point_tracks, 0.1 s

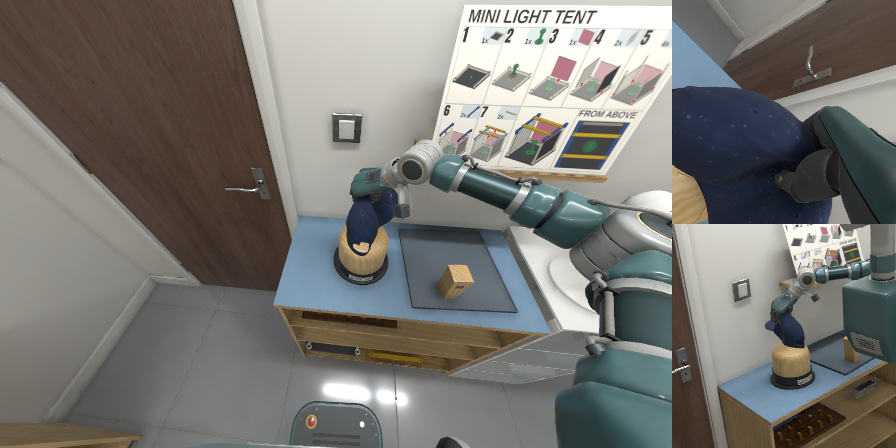R 85 -63 648, 10 34 94, -97 -17 17, 0, tips 8 39 124, 20 49 120, 4 53 121, -12 45 114, -23 47 102. Base. Camera 705, 0 -66 -75
0: (365.6, 179.7, 0.535)
1: (367.8, 201.8, 0.646)
2: (361.0, 200.7, 0.649)
3: (0.008, 0.039, 0.124)
4: (0.020, 0.049, 0.120)
5: (0.004, 0.053, 0.121)
6: (-0.012, 0.045, 0.114)
7: (-0.023, 0.047, 0.102)
base: (0.000, 0.000, 0.000)

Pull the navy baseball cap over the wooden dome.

0: (366.2, 184.3, 0.548)
1: (368.4, 205.2, 0.658)
2: (361.7, 204.1, 0.662)
3: (0.008, 0.050, 0.120)
4: (0.020, 0.043, 0.117)
5: (0.005, 0.045, 0.116)
6: (-0.011, 0.043, 0.113)
7: (-0.023, 0.047, 0.103)
